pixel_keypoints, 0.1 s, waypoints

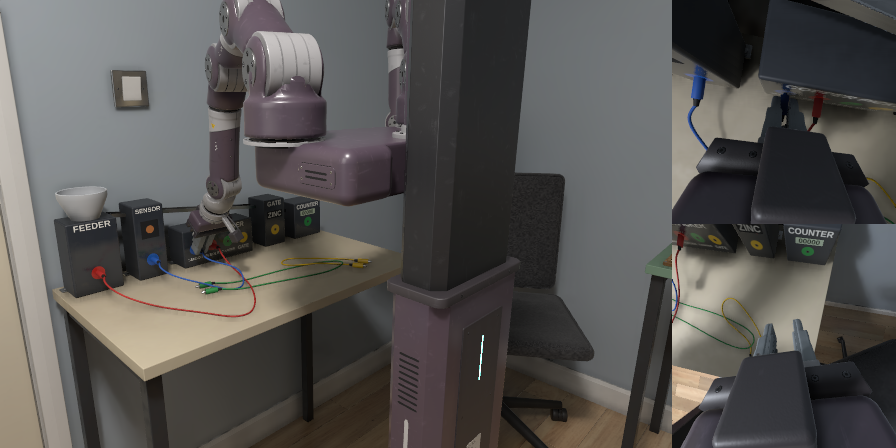R 52 -100 1393, -52 73 45, 42 -24 87, 26. L -350 59 1283, -41 67 61, 71 -18 68, 12. Base. Camera 455, 0 -96 -26

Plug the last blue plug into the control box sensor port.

R540395501513447501519443501 L373483509365528506358531512 B500500500
